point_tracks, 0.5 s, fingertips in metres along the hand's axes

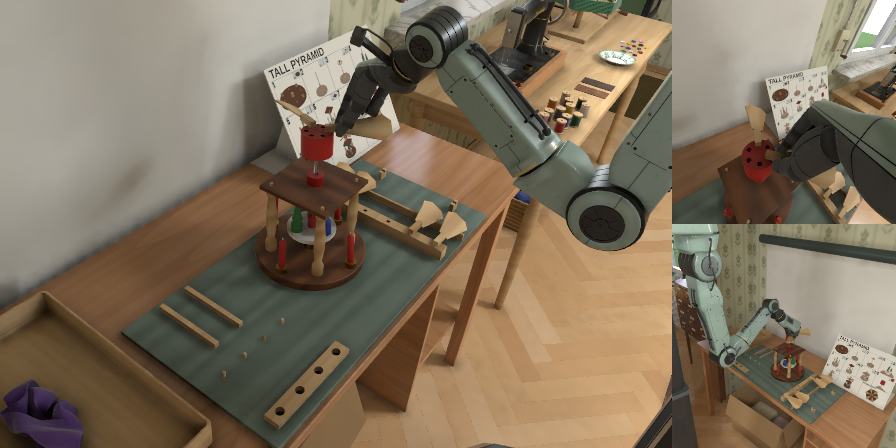R 12 -180 1041, -50 72 49, -1 -57 82, 0, tips 20 42 149, 22 69 151, 8 53 81, -13 50 71. Base. Camera 821, 8 -78 -62
0: (377.5, 65.4, 0.983)
1: (341.8, 124.7, 1.033)
2: (341.6, 120.0, 1.050)
3 thumb: (0.020, 0.042, 0.149)
4 index: (0.022, 0.069, 0.151)
5 middle: (0.008, 0.053, 0.081)
6 ring: (-0.013, 0.050, 0.071)
base: (0.000, 0.000, 0.000)

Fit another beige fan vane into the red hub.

0: (370.0, 57.3, 1.008)
1: (341.0, 120.6, 1.045)
2: (337.0, 116.0, 1.060)
3 thumb: (0.021, 0.049, 0.147)
4 index: (0.023, 0.060, 0.148)
5 middle: (0.008, 0.053, 0.079)
6 ring: (-0.013, 0.051, 0.070)
